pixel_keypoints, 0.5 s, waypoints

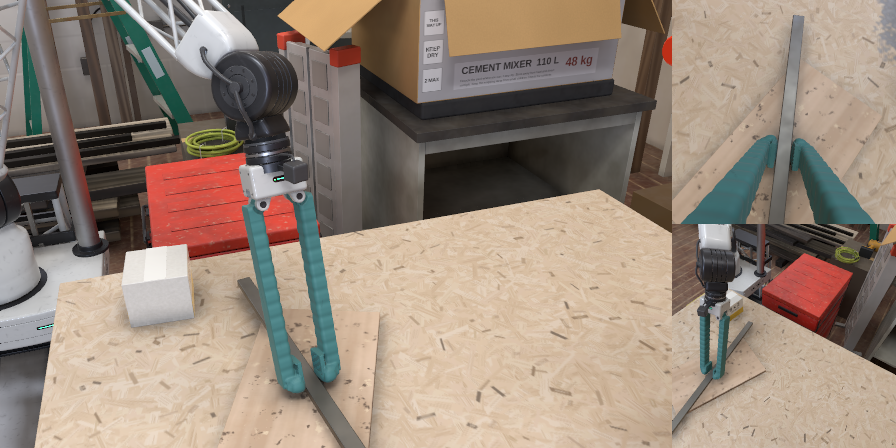R -41 212 931, 16 97 21, -90 23 -37, 24. Camera 1384, -3 -88 -47

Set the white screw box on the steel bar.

R458599500491704504452724497
